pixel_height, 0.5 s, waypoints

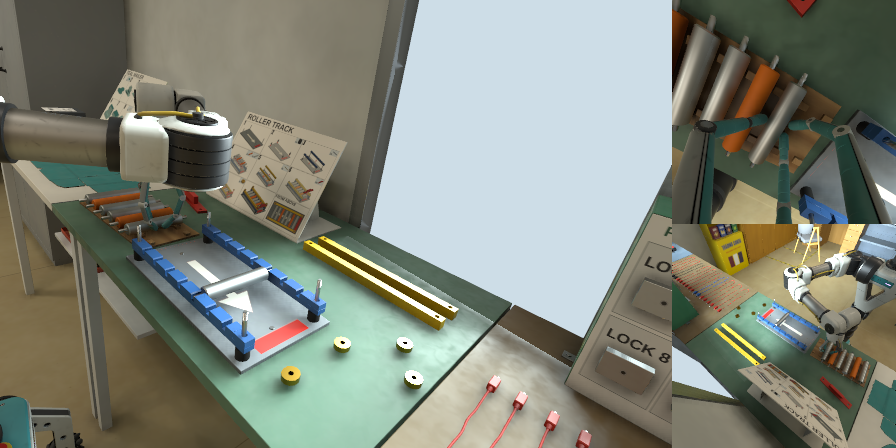R -377 428 861, 0 100 1, 78 0 -62, 28, tips 0 -35 199, 13 8 199, -10 5 200. Base. Camera 453, 6 38 92, 99 -16 0

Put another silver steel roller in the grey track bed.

R157223025500500500490t500500500i493496500m507497500 B500500500
